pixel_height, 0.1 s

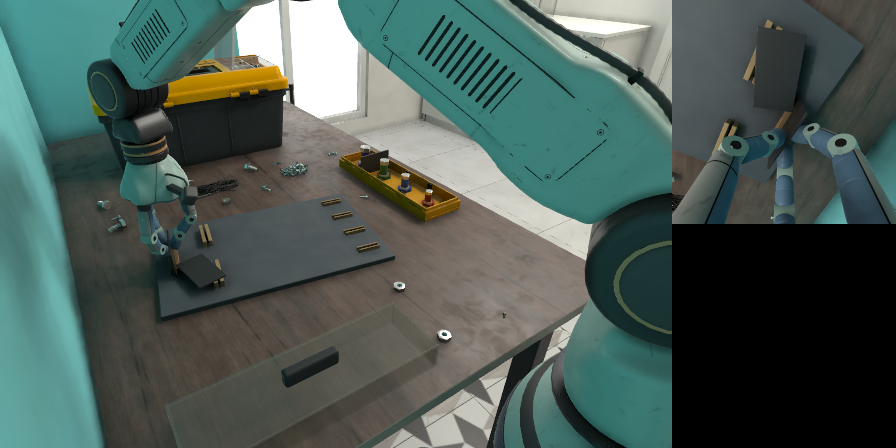R -274 400 587, 0 100 0, -93 0 -36, 8, tips 0 -6 146, 12 9 147, -12 9 147. Base. Camera 453, -1 53 85, 100 1 0

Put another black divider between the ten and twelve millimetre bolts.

R168240057500500500492t500508496i497491497m504490497
